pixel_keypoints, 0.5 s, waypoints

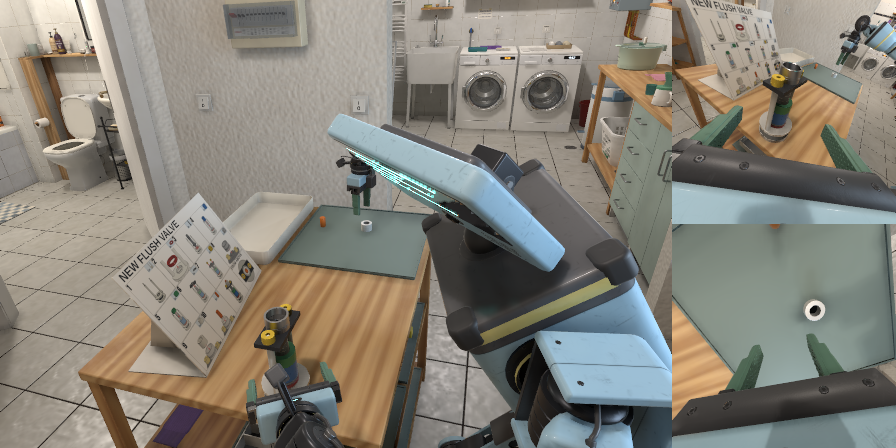R 84 -55 1440, 4 89 46, 49 -42 76, 62. L -78 258 740, -22 -15 96, 96 -18 19, 110. Base. Camera 1553, -6 -88 -47

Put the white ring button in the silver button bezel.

R529425552521482552537468548 L463792500 B500500500
